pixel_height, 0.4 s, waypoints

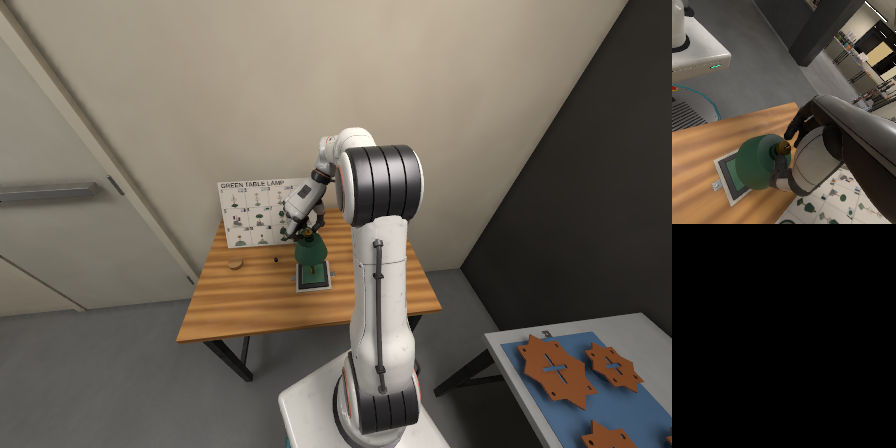R -98 553 538, -2 100 0, -76 -1 -65, 18, tips 24 39 155, 24 95 156, 9 62 105, -14 57 93, -30 55 84. Camera 797, 0 68 73, 100 0 0

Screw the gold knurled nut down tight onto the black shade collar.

R307234244499500500493t500505500i500496501m500500500r500500500l500500500
